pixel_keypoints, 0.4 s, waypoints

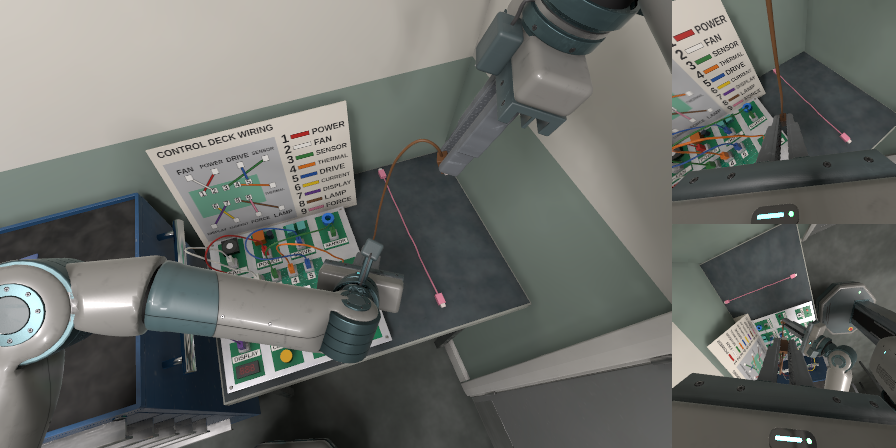R 141 -81 418, -20 44 87, -19 86 -48, 15. L 67 59 679, 20 -27 94, 97 18 -16, 11. Base. Camera 805, -5 -49 -87

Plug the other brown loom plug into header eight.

R640455787583509698584527718 L507685427508625448497628440 B500500500
